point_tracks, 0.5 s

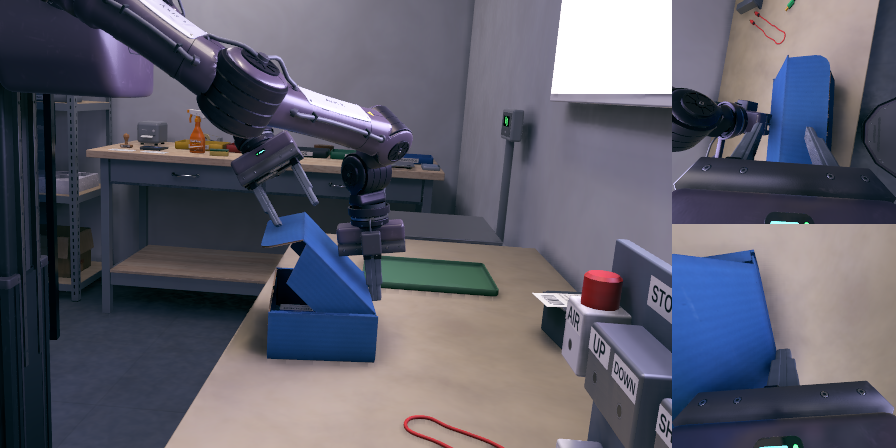R 67 117 1133, 8 98 20, 100 -7 -6, 0. L -70 -25 1110, 48 86 -19, -86 50 7, 60. Base. Camera 408, 6 -98 -20
0: (369.0, 222.9, 1.109)
1: (368.2, 292.0, 1.134)
2: (379.9, 291.3, 1.132)
10: (259.7, 148.0, 1.132)
11: (272.4, 220.0, 1.112)
12: (313.6, 195.8, 1.107)
base: (0.000, 0.000, 0.000)

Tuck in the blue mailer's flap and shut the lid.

0: (368.5, 223.7, 1.109)
1: (367.5, 292.8, 1.134)
2: (379.2, 292.0, 1.132)
10: (257.6, 164.6, 1.128)
11: (278.7, 235.7, 1.116)
12: (317.0, 207.6, 1.110)
